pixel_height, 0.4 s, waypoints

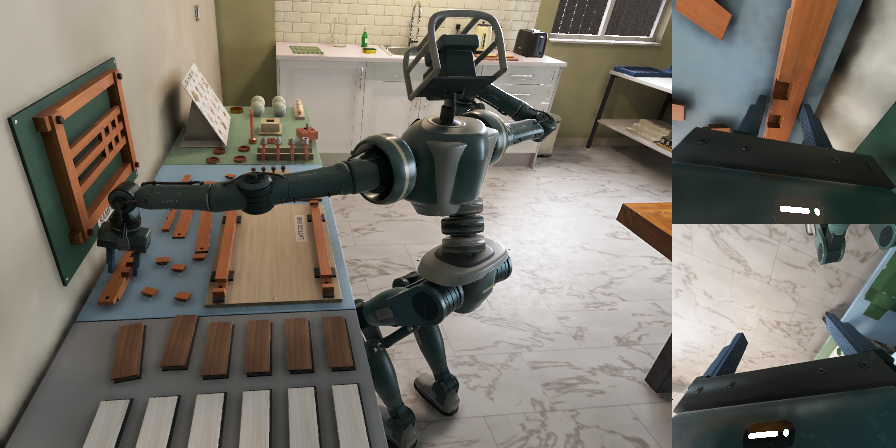R 476 525 1580, 0 100 0, -77 0 -64, 110. L -511 690 912, -21 98 -3, -97 -21 -10, 48. Base. Camera 712, 2 50 86, 100 -5 0

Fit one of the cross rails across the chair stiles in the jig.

R456136187500500500500 L122268023499501501477 B500500500
